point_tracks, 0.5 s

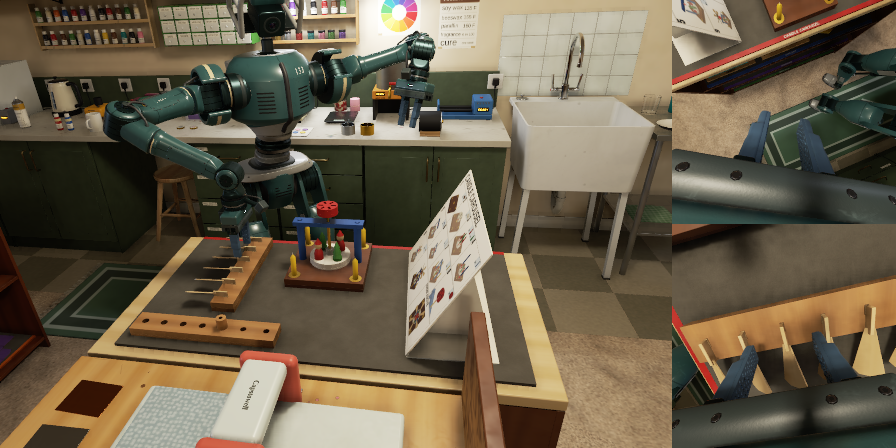R -259 61 1304, 6 88 47, -17 47 -87, 64. L 214 -306 1424, -18 95 25, -71 -30 64, 32. Base. Camera 734, -5 -88 -47
0: (234.5, 205.9, 1.248)
1: (246.3, 237.5, 1.340)
2: (235.9, 252.9, 1.268)
10: (414.9, 80.9, 1.394)
11: (399.1, 120.3, 1.441)
12: (413.0, 123.1, 1.407)
base: (0.000, 0.000, 0.000)

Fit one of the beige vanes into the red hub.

0: (235.2, 209.3, 1.252)
1: (246.5, 240.6, 1.345)
2: (236.2, 256.1, 1.272)
10: (414.8, 81.1, 1.395)
11: (399.1, 120.4, 1.441)
12: (413.0, 123.3, 1.408)
